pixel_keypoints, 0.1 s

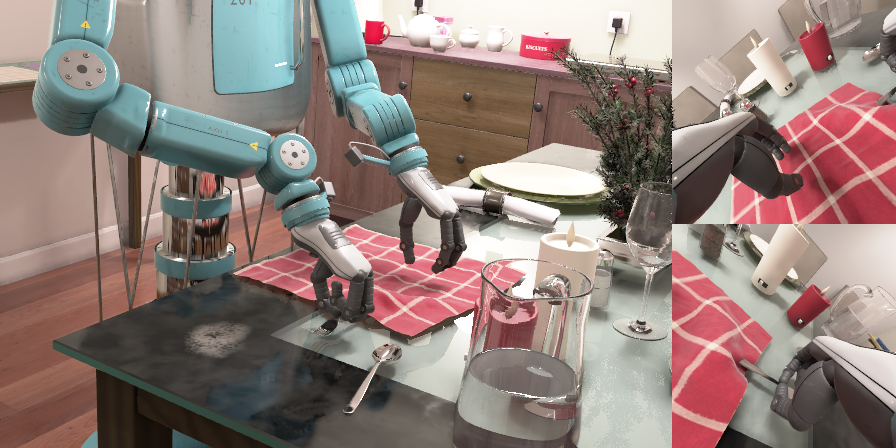R 7 130 1173, -6 95 30, 73 25 -64, 0, tips 17 37 106, 20 51 108, 6 44 67. L 134 54 1344, -12 97 23, -82 -23 53, 33, tips 15 -23 124, 21 -71 125, 4 -71 125. Base. Camera 490, 6 -95 -30

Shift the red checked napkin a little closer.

R510517500498640501511650499t501503498i500496497m500500500 L596453497572563495599575497t500500500i500501500m500500500 B500500500
